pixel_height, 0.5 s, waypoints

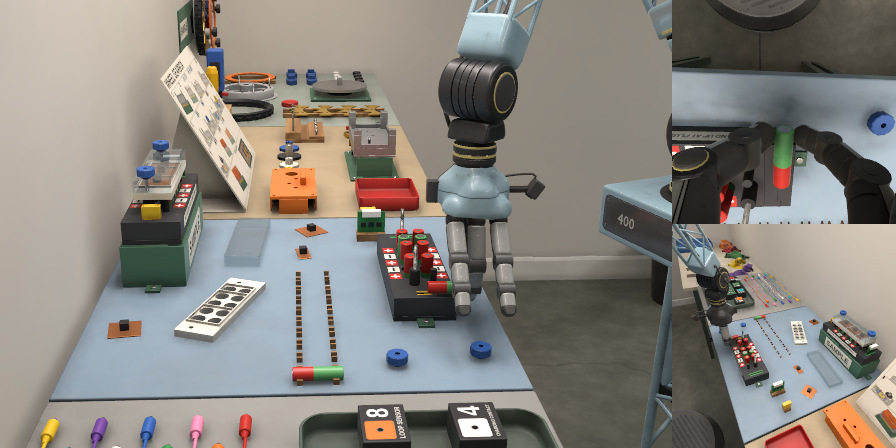R 192 502 1109, 0 100 -5, 5 -5 -100, 16, tips 0 -20 176, 30 121 160, 0 18 178, -30 124 157. Camera 558, 0 35 94, 100 0 0

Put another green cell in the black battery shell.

R466265079500500501485t500502499i500499501m500496498r500492506
